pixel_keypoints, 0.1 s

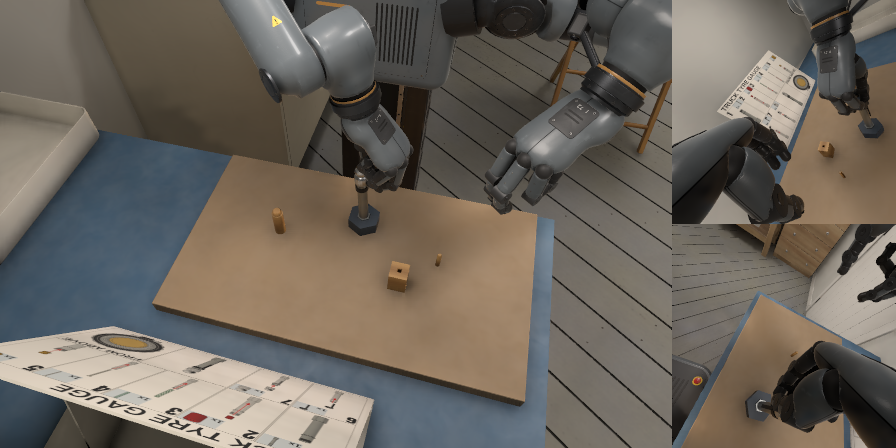R 51 -80 758, -24 42 88, 82 58 -5, 0, tips 23 45 121, 24 56 123, 6 59 124, -14 42 57. L 230 -46 627, -1 60 80, 85 -41 32, 44, tips 17 -16 124, 26 -77 125, 6 -77 125, -13 -40 67. Camera 726, -3 -58 -81

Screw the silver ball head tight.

R556353501517412500539434500t494479503i501514502m500511501r500499507 L713334499699430501659461498t500500500i500500500r500500499
